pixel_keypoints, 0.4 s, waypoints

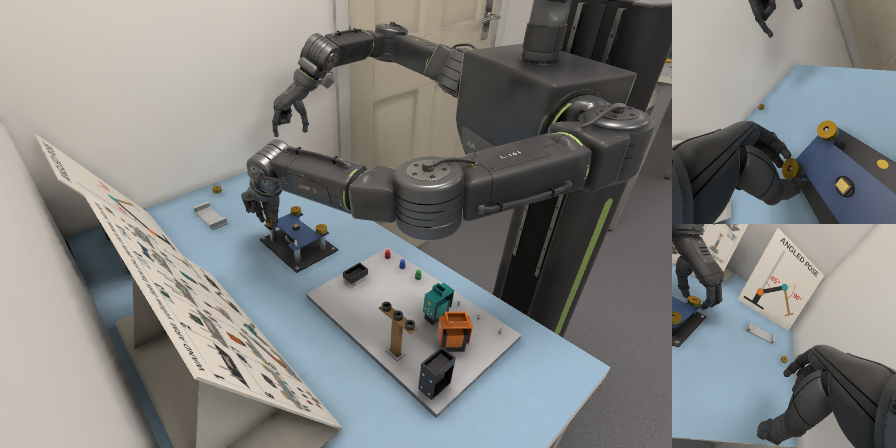R -117 -239 1054, 4 82 58, -96 20 -22, 42, tips 13 2 105, 12 76 106, 5 37 62, -8 34 56, -18 33 50. L -145 -9 901, 4 82 56, 53 46 -71, 25, tips 14 -22 104, 18 -61 106, 3 -58 105, -8 -36 47, -18 -35 43. Base. Camera 557, -4 -82 -57

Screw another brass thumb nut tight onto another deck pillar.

R449289500468356501441362499t499499500i500500500m500500500r500500500l500500500 L426419499445492515423492486t499502500i500500500m502499500r500500503l500502504 B500500500
